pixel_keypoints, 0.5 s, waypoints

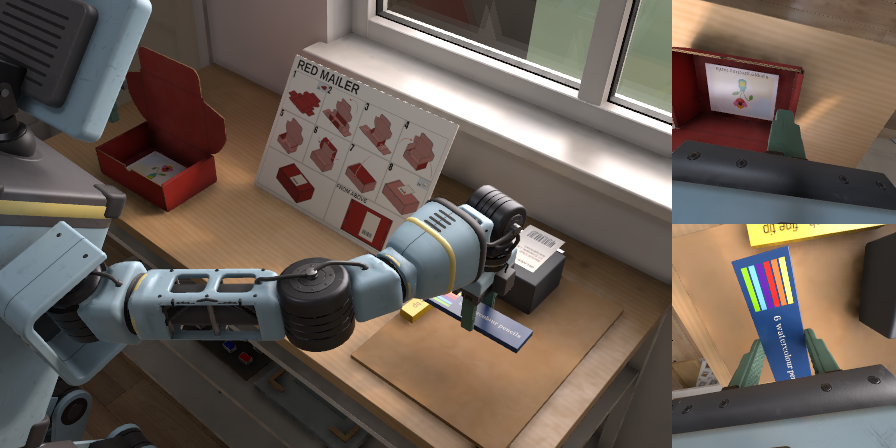R 235 146 1240, 0 76 64, 65 -49 58, 51. L -493 -239 1654, 6 80 59, -72 -38 58, 0. Base. Camera 1009, 0 -77 -64

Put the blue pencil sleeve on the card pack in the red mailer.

R648549500628645501649612499 L263263501274336501279340501 B491555534
